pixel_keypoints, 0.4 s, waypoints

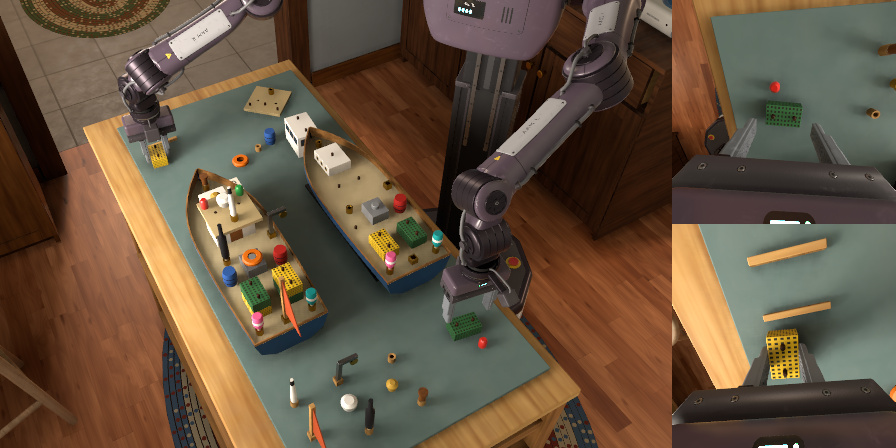R -433 -169 1642, 1 66 75, 92 -30 24, 35. L 247 159 1266, 1 66 75, -94 26 -22, 72. Base. Camera 1135, -1 -66 -75

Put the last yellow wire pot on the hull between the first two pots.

R311328490313391492331384490 L639566500608635500652614500 B500500500
